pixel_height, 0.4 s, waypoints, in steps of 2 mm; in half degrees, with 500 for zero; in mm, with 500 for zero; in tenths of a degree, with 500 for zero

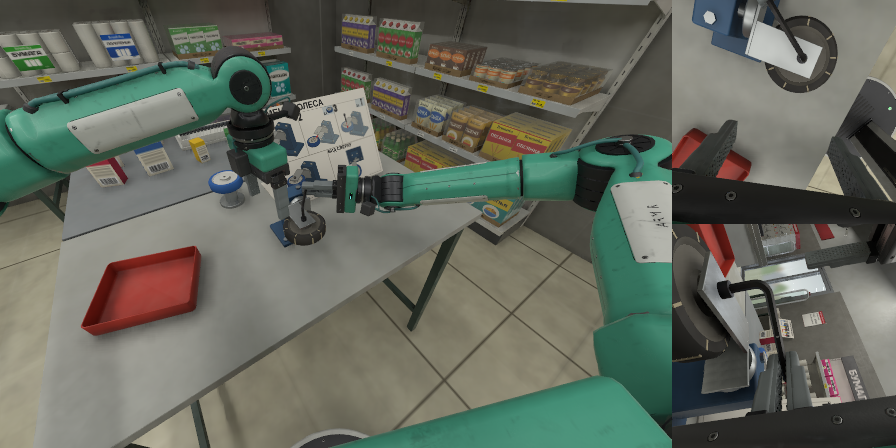R -70 360 508, -100 -2 4, 2 -100 0, 6. L -132 303 388, -1 100 0, 70 0 -71, 90. Base. Camera 1376, 0 69 73, 100 0 0

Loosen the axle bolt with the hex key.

R296189507500467500494 L267199537 B500500500
